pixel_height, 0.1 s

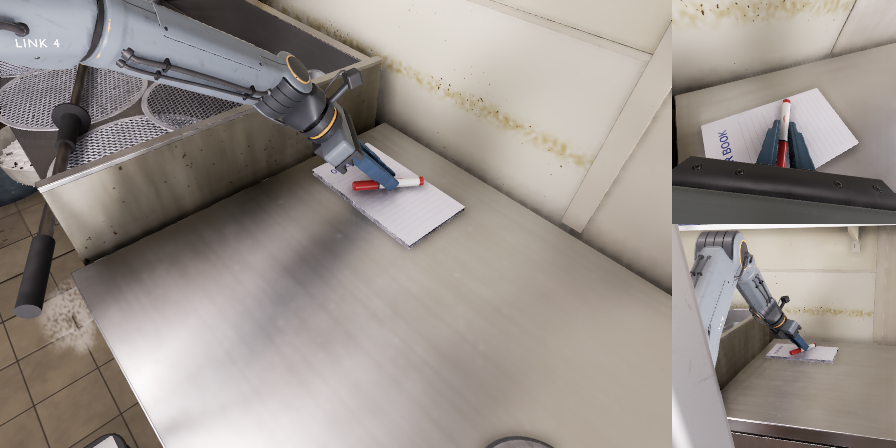R 111 513 630, 69 72 10, 15 -1 -99, 16. Camera 545, 2 71 70, 100 -3 0

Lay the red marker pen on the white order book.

R387178031500500500540
